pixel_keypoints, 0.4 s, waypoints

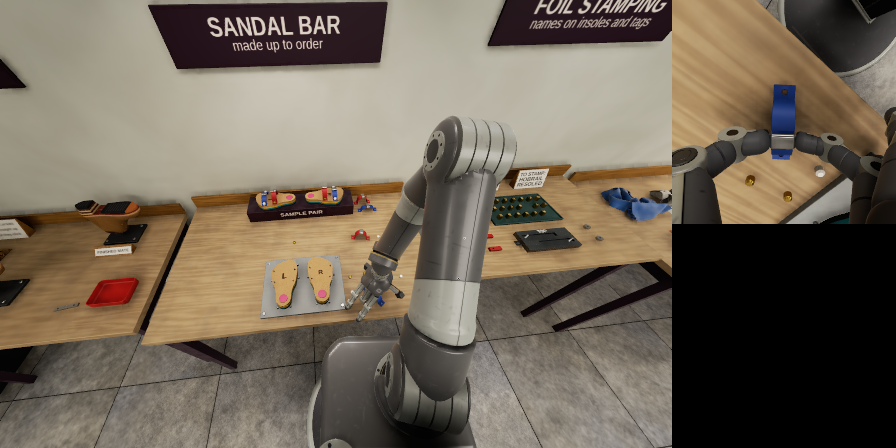R 150 276 892, 0 65 76, -75 51 -43, 23, tips 0 -26 157, 30 113 166, 0 21 160, -30 113 166. Base. Camera 1701, 0 -65 -76

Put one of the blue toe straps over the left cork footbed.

R541580494539598491534604499t500503499i500487508m500495498r500487508 B500500500
